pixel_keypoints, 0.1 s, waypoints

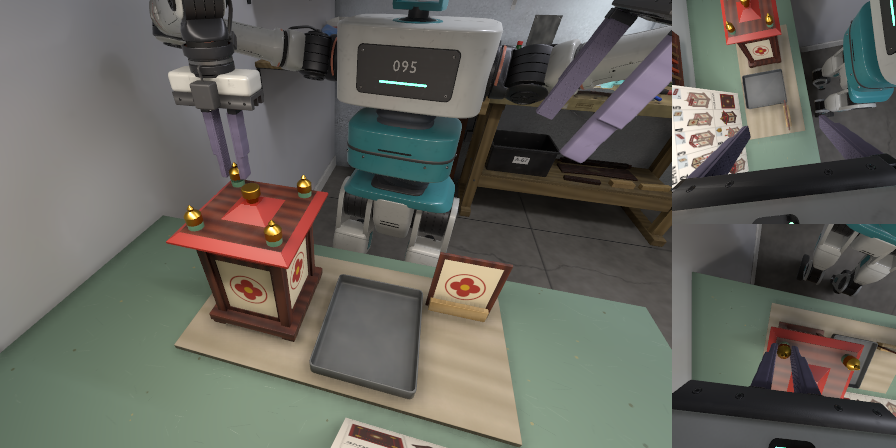R -183 -99 568, 0 78 62, 98 13 -16, 25. L 280 -122 385, -30 69 66, 29 -59 75, 128. Base. Camera 552, 1 -78 -62

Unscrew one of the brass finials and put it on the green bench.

R384315497388417487410415507 L818189502710324501741389500 B500500500
